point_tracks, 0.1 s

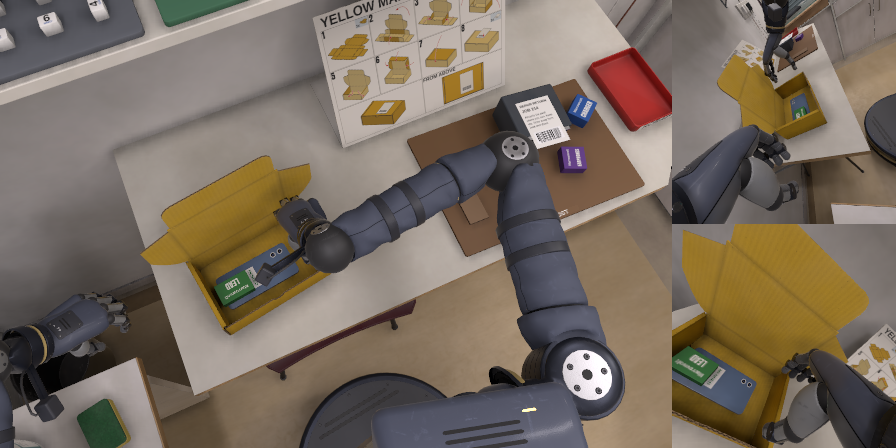R -75 27 1008, -1 36 93, -49 -81 31, 75, tips 15 2 124, 21 92 126, 4 92 125, -12 92 122, -27 93 108. L -381 188 909, 1 35 94, -67 69 -25, 31, tips 15 -24 124, 21 -70 126, 4 -69 125, -13 -70 122, -28 -72 109. Base. Camera 1945, 0 -35 -94
0: (290.3, 213.6, 0.896)
1: (306.9, 258.8, 0.993)
2: (283.0, 216.9, 1.022)
3: (0.015, 0.002, 0.124)
4: (0.021, 0.092, 0.126)
5: (0.004, 0.092, 0.125)
6: (-0.012, 0.092, 0.122)
7: (-0.027, 0.093, 0.108)
10: (76.6, 322.2, 0.796)
11: (97.2, 346.2, 0.902)
12: (120.7, 323.7, 0.915)
13: (0.015, -0.024, 0.124)
14: (0.021, -0.070, 0.126)
15: (0.004, -0.069, 0.125)
16: (-0.013, -0.070, 0.122)
17: (-0.028, -0.072, 0.109)
base: (0.000, 0.000, 0.000)

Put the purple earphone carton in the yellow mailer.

0: (320.7, 198.0, 0.900)
1: (334.1, 244.8, 0.997)
2: (310.1, 202.9, 1.026)
3: (0.015, 0.001, 0.124)
10: (77.0, 321.8, 0.796)
11: (97.3, 345.9, 0.902)
12: (121.0, 323.3, 0.915)
